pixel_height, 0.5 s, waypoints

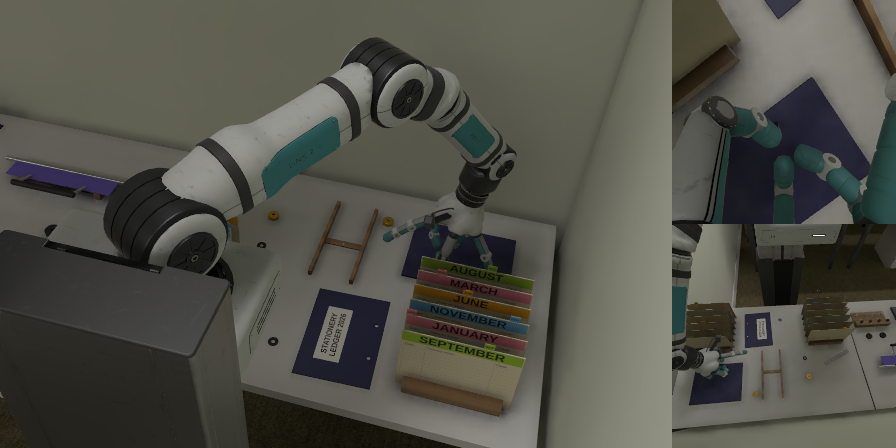R 236 1063 1025, -27 96 -6, 25 13 96, 18, tips 0 -17 132, 112 -36 129, 10 14 132, -10 14 132, -112 -36 129. Base. Camera 1135, 2 69 72, 100 -2 0

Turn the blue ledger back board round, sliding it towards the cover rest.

R436267029497499502501t500500500i500500500m500500500r500500500l500500500
